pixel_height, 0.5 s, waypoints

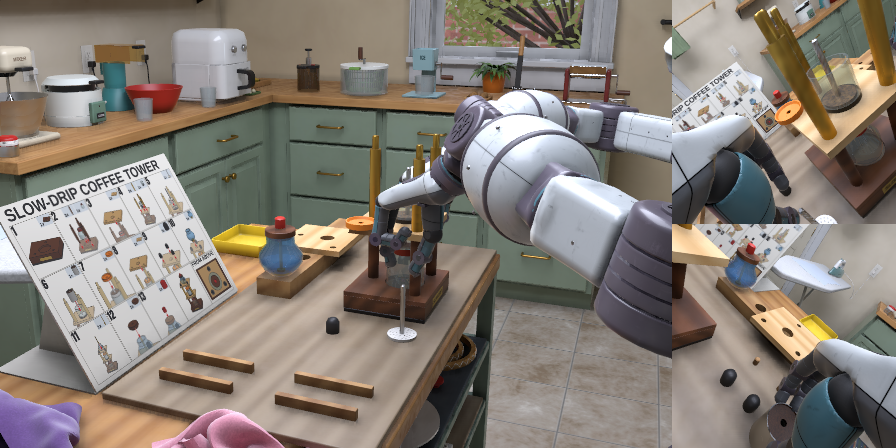R 188 480 1558, 1 100 0, -100 1 5, 44, tips 22 25 153, 34 89 155, 9 90 154. L 107 412 1133, -8 100 5, 83 10 -56, 11, tips 22 -36 153, 23 -80 154, 8 -55 93. Base. Camera 559, 0 30 96, 100 0 0

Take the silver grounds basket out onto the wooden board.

R422208111500500500517t500492500i500509500m500509500 L402259148500500500501t500500500i500500500m500500500 B500500500
